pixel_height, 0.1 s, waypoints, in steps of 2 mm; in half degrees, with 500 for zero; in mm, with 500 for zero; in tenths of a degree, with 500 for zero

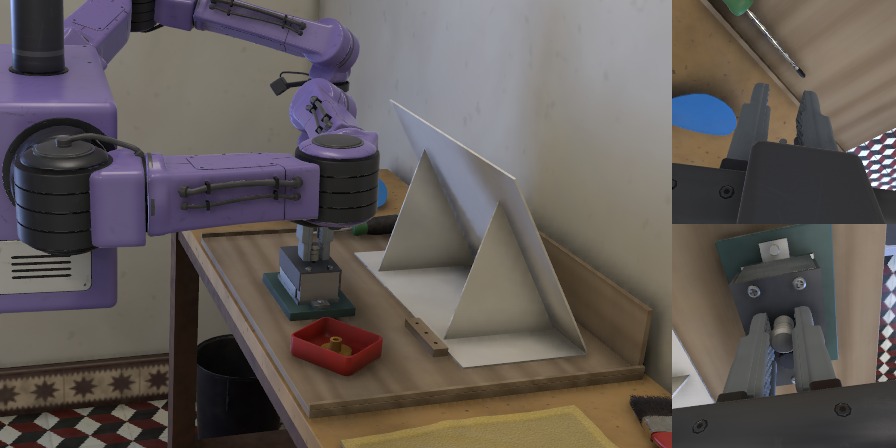R 7 570 1470, 0 100 0, -94 0 -33, 18. L 14 530 1751, 0 100 0, -50 0 -87, 24. Base. Camera 1486, 2 34 94, 100 -7 0

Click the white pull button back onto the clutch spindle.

R313248459500500501482 L323168478 B500500500
